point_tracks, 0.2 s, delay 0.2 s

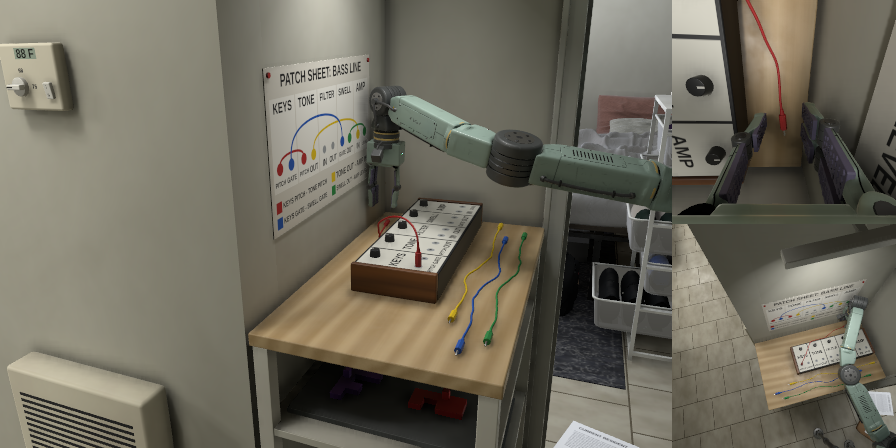R 121 -63 1443, -1 94 33, -93 -13 35, 41. Base. Camera 484, -3 -95 -32
0: (384.9, 151.3, 1.403)
1: (394.6, 199.5, 1.432)
2: (371.5, 196.6, 1.454)
base: (0.000, 0.000, 0.000)

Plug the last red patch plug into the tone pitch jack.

0: (384.2, 157.0, 1.398)
1: (394.9, 203.5, 1.440)
2: (371.2, 201.2, 1.455)
